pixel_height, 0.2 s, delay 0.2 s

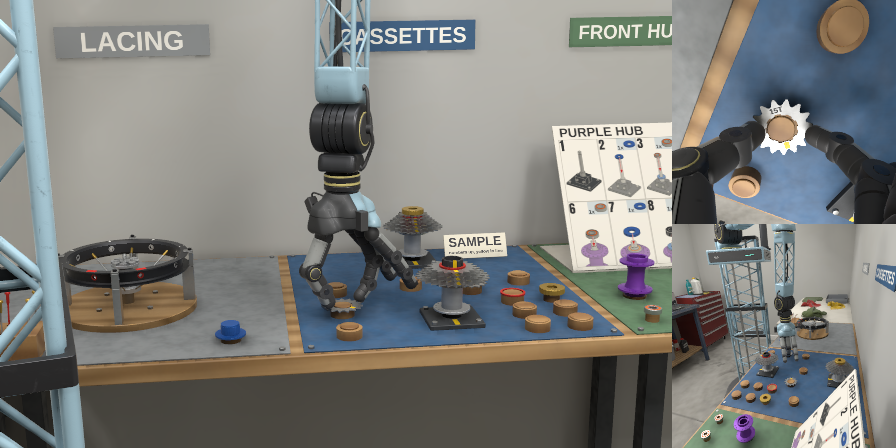R 5 451 1361, 0 100 0, 85 0 53, 39, tips 0 -31 175, 30 117 163, 0 32 177, -30 118 163. Base. Camera 489, 0 24 97, 100 2 0

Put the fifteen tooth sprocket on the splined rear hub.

R342289045500500500485t500507498i500488508m500487497r500488508 B500500500
